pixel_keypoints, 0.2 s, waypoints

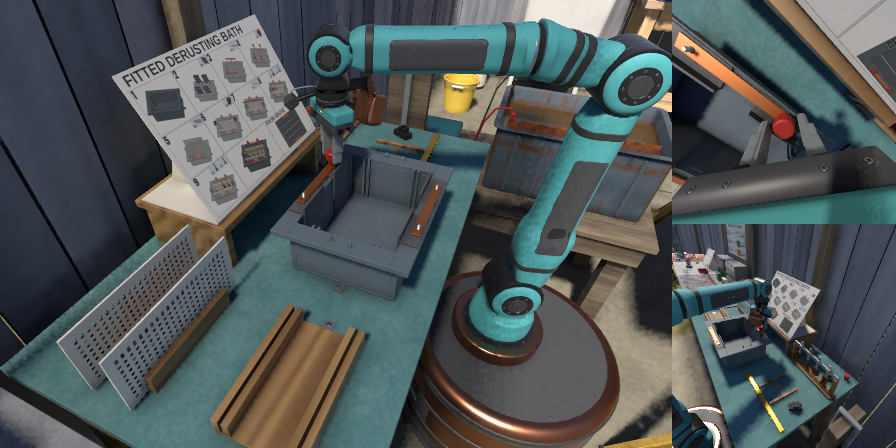R -9 -159 933, 0 76 65, -48 -57 67, 38. Base. Camera 639, 0 -76 -65

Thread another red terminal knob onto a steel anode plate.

R499273489506362490493345490
